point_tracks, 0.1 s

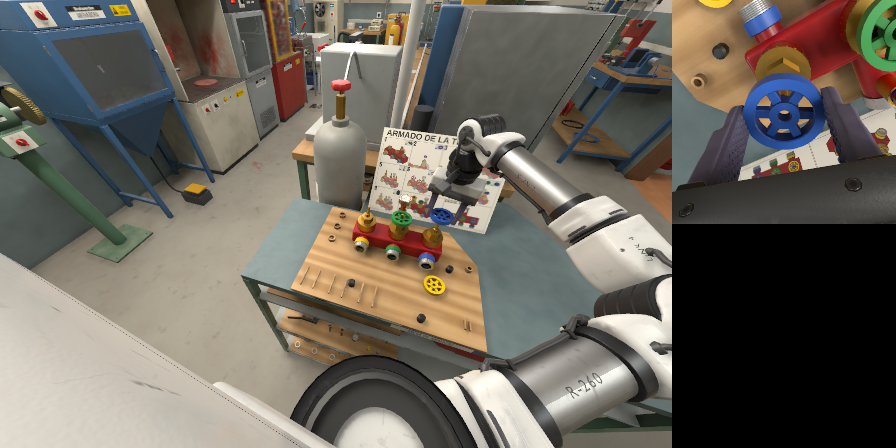R 287 -25 605, 0 70 72, -83 -40 39, 56. Base. Camera 599, 0 -69 -72
0: (458.7, 176.3, 0.519)
1: (455.7, 219.4, 0.590)
2: (427.4, 208.6, 0.620)
base: (0.000, 0.000, 0.000)

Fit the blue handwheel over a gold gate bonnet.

0: (458.4, 177.1, 0.520)
1: (454.7, 219.8, 0.592)
2: (427.9, 209.5, 0.620)
